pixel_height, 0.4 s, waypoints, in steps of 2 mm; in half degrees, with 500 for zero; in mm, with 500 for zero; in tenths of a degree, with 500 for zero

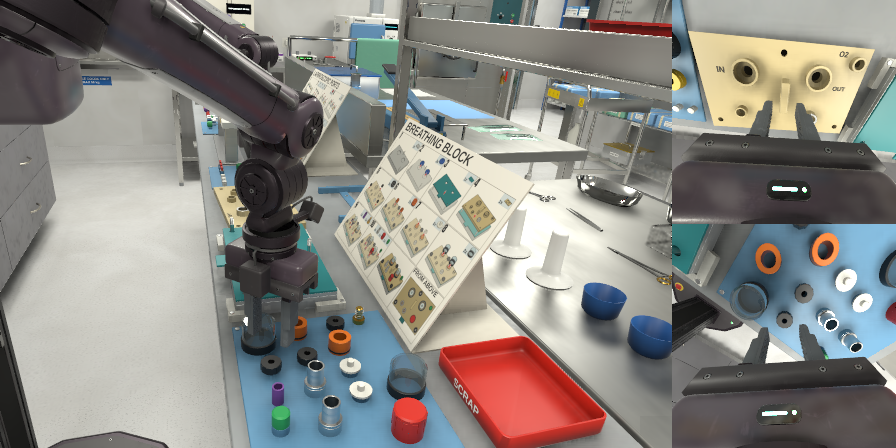R -65 398 544, 0 100 0, 89 0 -45, 42. L -167 384 1131, 0 100 -1, 35 -1 -94, 32. Base. Camera 1321, 2 40 92, 100 -6 0

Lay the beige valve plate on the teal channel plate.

R270329461500500500500 L257196443501500500500 B500500500
